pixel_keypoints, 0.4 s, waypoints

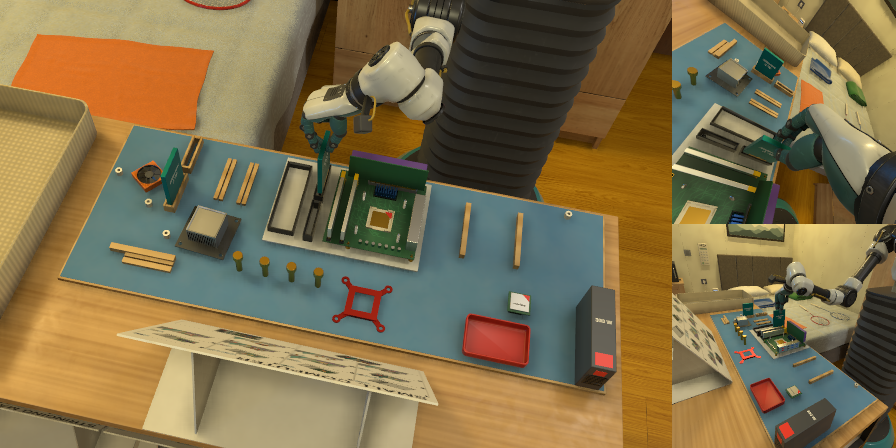R -22 -143 1261, -4 57 82, -95 -27 14, 4, tips 15 36 125, 24 54 126, 6 56 125, -10 43 56, -22 42 51. Base. Camera 1113, 5 -55 -83

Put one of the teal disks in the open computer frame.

R490309503492383503482378502t504514495i498491496m500495497r500500500l501499501 B500500500
